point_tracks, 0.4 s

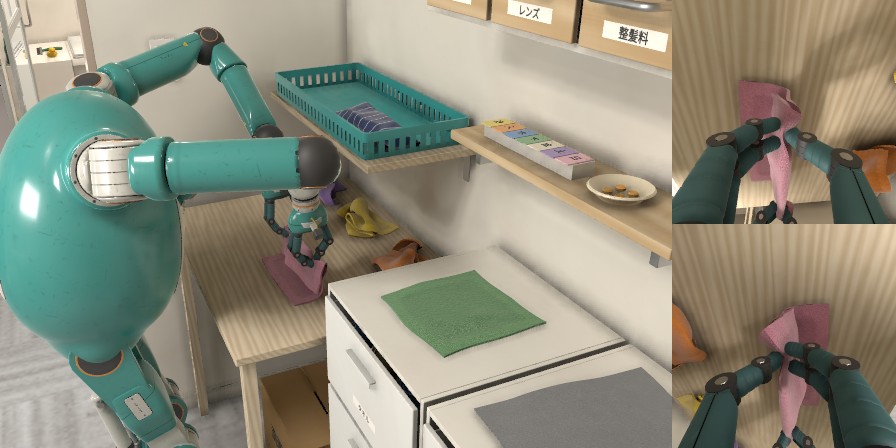R -54 79 1624, 7 81 58, -92 28 -28, 2, tips 0 -9 143, 12 9 145, -12 11 146. L -120 13 1764, 18 92 34, 91 -29 29, 3, tips 0 9 144, 12 -11 146, -12 -11 146. Base. Camera 868, -3 -90 -43
0: (306.5, 214.6, 1.555)
1: (315.9, 255.8, 1.627)
2: (307.1, 258.7, 1.621)
3: (0.000, -0.009, 0.143)
4: (0.012, 0.009, 0.145)
5: (-0.012, 0.011, 0.146)
10: (277.2, 183.1, 1.723)
11: (291.4, 226.8, 1.768)
12: (282.7, 229.5, 1.761)
13: (0.000, 0.009, 0.144)
14: (0.012, -0.011, 0.146)
15: (-0.012, -0.011, 0.146)
base: (0.000, 0.000, 0.000)

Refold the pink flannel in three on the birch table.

0: (302.0, 222.0, 1.552)
1: (312.7, 261.1, 1.628)
2: (304.8, 264.0, 1.623)
3: (0.000, 0.002, 0.138)
4: (0.012, 0.001, 0.142)
5: (-0.012, 0.002, 0.142)
10: (272.5, 188.4, 1.728)
11: (288.2, 231.7, 1.771)
12: (280.8, 234.3, 1.765)
13: (0.000, -0.002, 0.139)
14: (0.012, -0.001, 0.142)
15: (-0.012, 0.000, 0.142)
